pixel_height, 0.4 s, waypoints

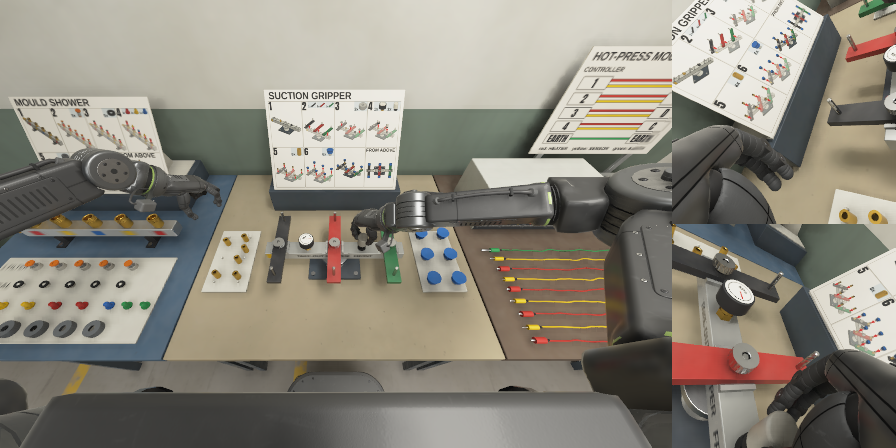R 73 506 342, 0 100 0, -71 0 71, 21, tips 12 21 105, 20 54 106, 5 55 105, -8 35 48, -18 34 43. L -329 425 378, 0 100 0, -64 0 -77, 48, tips 13 -9 105, 20 -70 105, 5 -70 106, -8 -34 55, -18 -33 50. Base. Head 0 52. Camera 647, 0 79 61, 100 0 0

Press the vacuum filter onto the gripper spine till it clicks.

R362239134500500500485t502516496i498490497m500494497r500499500l500500500 L205208222500500500499t500500500i501500500m500500500r500500500l500500500 B500500500 E501499
